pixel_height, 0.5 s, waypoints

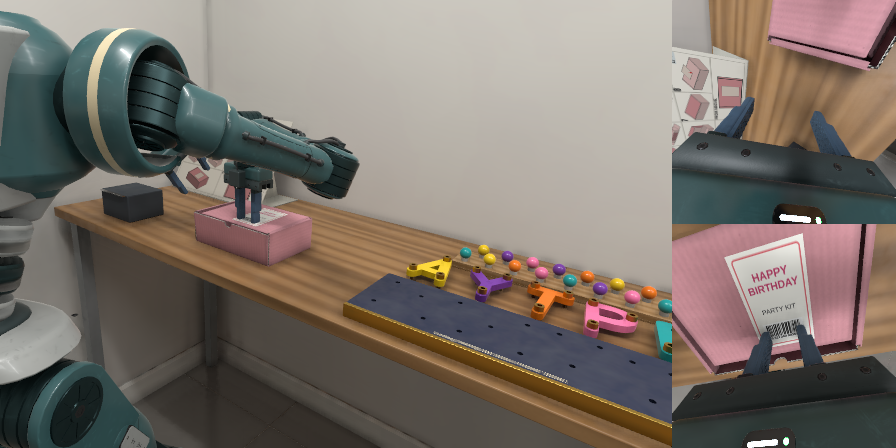R -185 321 997, 1 100 1, 83 0 -55, 35. L -349 269 1127, 31 82 48, -45 57 -69, 80. Base. Camera 408, 2 31 95, 100 -7 0

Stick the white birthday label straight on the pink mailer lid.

R247215086499500500501 L194177137500500500500 B500500500
